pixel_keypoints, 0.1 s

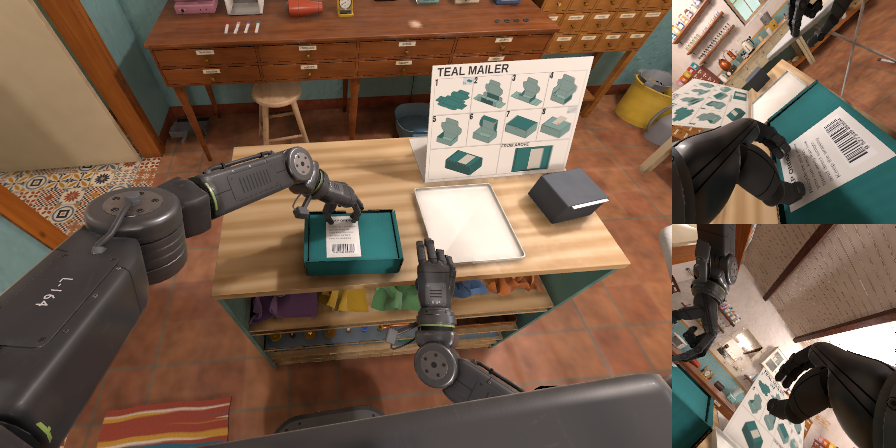R 170 56 619, 12 -53 84, -8 -85 -52, 21, tips 13 22 104, 20 56 105, 5 56 105, -8 34 56, -18 33 50. L 15 -12 744, 3 57 82, -98 16 -8, 39, tips 14 -13 104, 20 -65 105, 6 -65 105, -8 -34 55, -17 -33 50. Base. Head -8 55. Camera 1510, 0 -57 -82

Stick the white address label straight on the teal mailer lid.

R592606503584554505585526500t500500500m500500500r500500499l500500500 L504443508491497507519490507t495500501i500500500m500500500r500500500l500500500 B500500500
